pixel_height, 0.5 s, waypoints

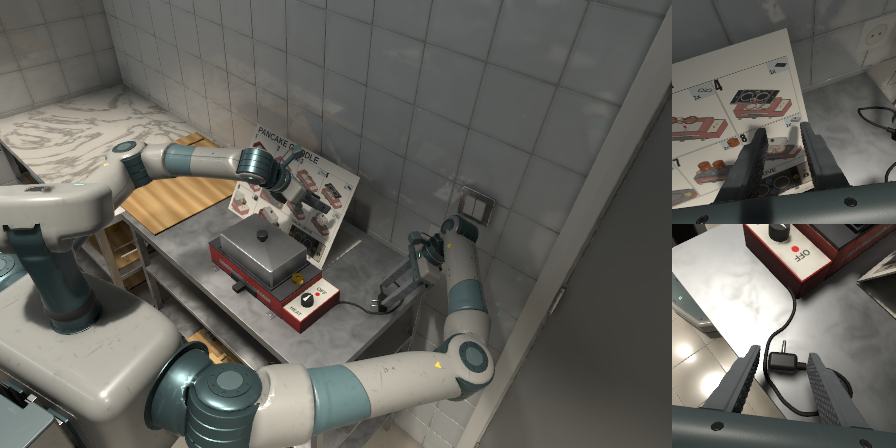R 181 918 813, -55 83 0, 0 0 100, 58. L -4 775 996, 58 71 40, 57 0 -82, 41. Base. Camera 981, 3 65 76, 100 -5 0

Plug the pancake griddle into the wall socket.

R384298037500496497500 L319203206 B500500500
